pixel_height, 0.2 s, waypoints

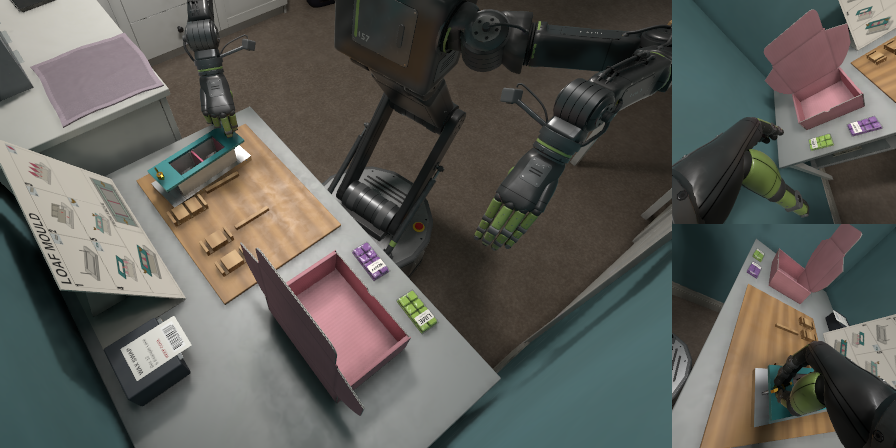R -249 834 807, -1 100 1, 28 1 -96, 3, tips 11 37 123, 22 51 123, 7 60 126, -10 42 58, -22 42 52. L 311 653 430, 0 100 0, 63 0 78, 96, tips 15 12 123, 21 -106 124, 4 -106 125, -13 -107 122, -28 -104 102. Base. Camera 942, 2 85 53, 100 -3 0

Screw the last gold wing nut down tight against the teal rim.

R229127106500533501497t504506498i501503501m499493497r500500499l500500499 L497214289 B500500500
